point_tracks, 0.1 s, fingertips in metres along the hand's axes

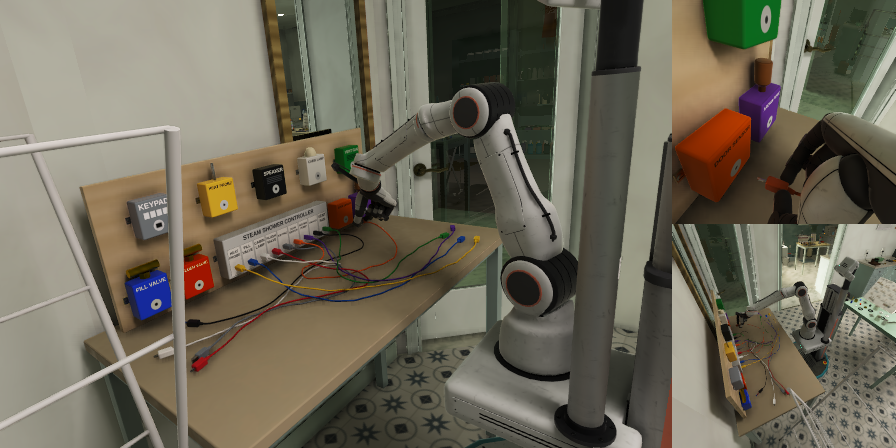R 90 1 1443, -24 82 52, 60 -30 74, 0, tips 24 51 154, 26 81 157, 9 64 89, -14 61 79, -31 60 72. Base. Camera 485, -10 -95 -30
0: (371.6, 193.4, 1.381)
1: (359.8, 224.3, 1.436)
2: (363.1, 222.5, 1.451)
3 thumb: (0.024, 0.051, 0.154)
4 index: (0.026, 0.081, 0.157)
5 middle: (0.009, 0.064, 0.089)
6 ring: (-0.014, 0.061, 0.079)
7 little: (-0.031, 0.060, 0.072)
base: (0.000, 0.000, 0.000)

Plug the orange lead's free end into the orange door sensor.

0: (371.0, 193.5, 1.383)
1: (358.7, 224.0, 1.439)
2: (361.9, 222.3, 1.454)
3 thumb: (0.025, 0.057, 0.152)
4 index: (0.027, 0.075, 0.153)
5 middle: (0.009, 0.063, 0.089)
6 ring: (-0.015, 0.062, 0.079)
